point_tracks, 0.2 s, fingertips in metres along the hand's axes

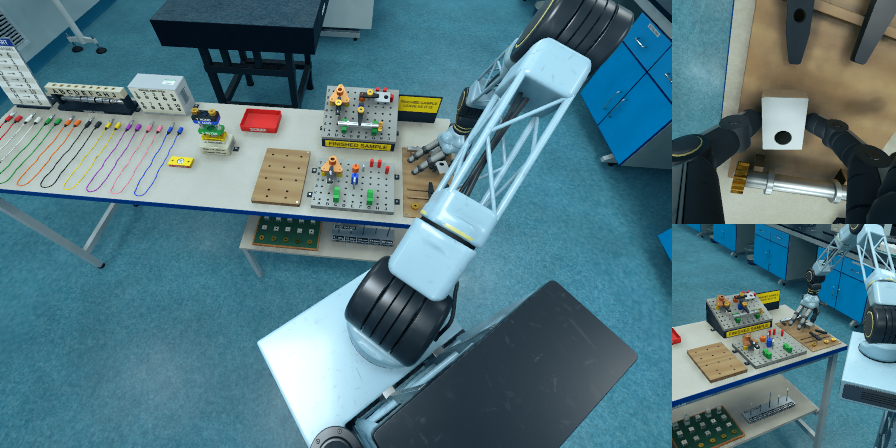R 413 -222 1142, -5 54 84, -99 8 -10, 43, tips 0 -35 176, 30 124 157, 0 31 178, -30 125 157. Camera 876, 0 -53 -85
0: (453.9, 141.5, 1.041)
1: (449.7, 165.0, 1.145)
2: (434.1, 165.9, 1.138)
3 thumb: (0.000, -0.035, 0.176)
4 index: (0.030, 0.124, 0.157)
5 middle: (0.000, 0.031, 0.178)
6 ring: (-0.030, 0.125, 0.157)

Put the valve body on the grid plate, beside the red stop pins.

0: (453.9, 141.5, 1.040)
1: (447.7, 165.1, 1.144)
2: (436.3, 165.8, 1.139)
3 thumb: (0.000, -0.034, 0.176)
4 index: (0.030, 0.123, 0.158)
5 middle: (0.000, 0.030, 0.178)
6 ring: (-0.030, 0.125, 0.156)
